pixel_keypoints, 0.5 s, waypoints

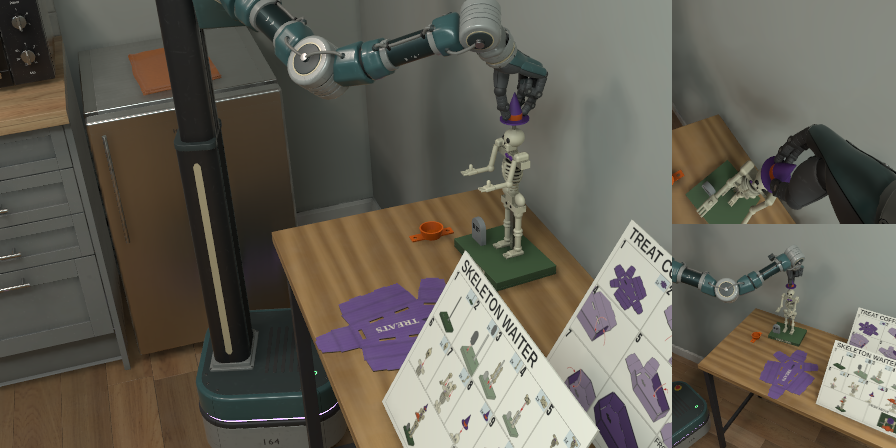R 328 -210 1773, 6 85 52, 80 -35 48, 20, tips 15 27 124, 24 61 126, 6 62 125, -10 43 56, -22 42 51. Base. Camera 1903, -8 -85 -51

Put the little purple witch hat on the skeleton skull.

R679248503672342506681336502t501515496i498491497m500493497r500499500l500500500 B500500500
